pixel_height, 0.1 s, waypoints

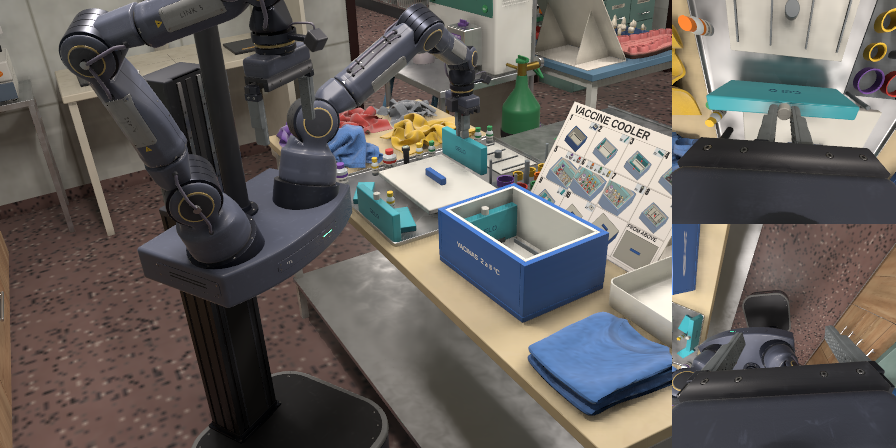R -119 379 1046, 0 100 0, -57 0 -82, 110. L 298 761 1885, 0 100 0, 41 0 -91, 17. Base. Camera 883, -5 48 88, 100 10 0

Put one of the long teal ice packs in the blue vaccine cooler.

R285124504500500500500 L463110194500500500483 B500500499
